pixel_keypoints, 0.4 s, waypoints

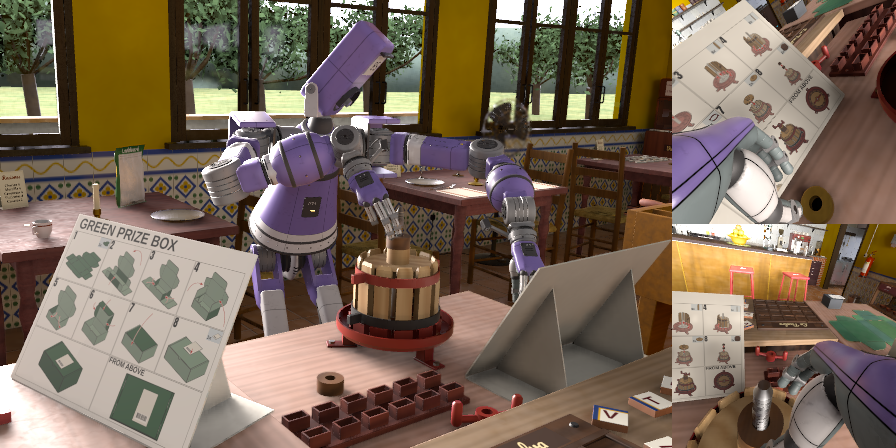R 120 9 1503, 38 89 24, 10 22 -97, 64, tips 15 6 125, 25 85 126, 6 86 126, -11 42 59. L 430 180 1588, -5 97 22, -11 -22 97, 30, tips 15 -24 125, 23 -69 125, 6 -69 125, -10 -40 66. Base. Camera 616, 3 -98 -22

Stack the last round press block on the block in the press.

R484493441504560447508579438t500497500i500504500m500503500r501499506 L686540496677609499686620494t500500500i499501500m499500499r500500499 B500500500
